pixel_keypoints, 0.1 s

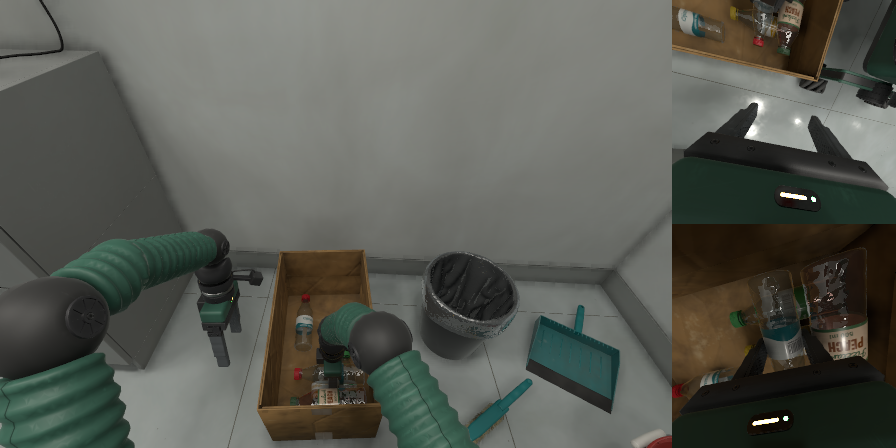R -10 453 931, -1 74 67, 1 67 -74, 57. L -247 278 715, 0 90 45, 2 45 -90, 87. Base. Camera 1067, 0 -74 -67

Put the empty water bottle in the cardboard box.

R496699498496708494496743502 L385616500387705500400651500 B500500500
